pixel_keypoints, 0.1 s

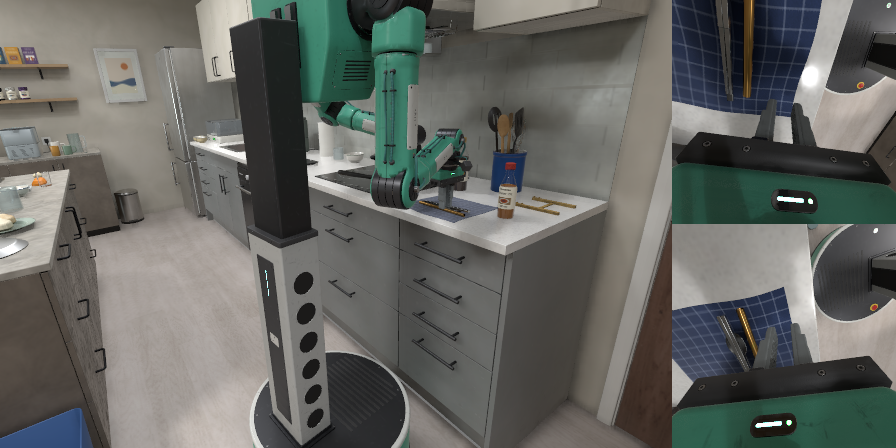R 361 -65 1202, 6 94 35, -85 23 -47, 19. L 277 -113 1343, 4 94 35, -86 21 -47, 20. Base. Camera 414, -5 -94 -34

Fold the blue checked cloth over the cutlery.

R609416501612467501603471501 L574407498569456498577453498 B500500500
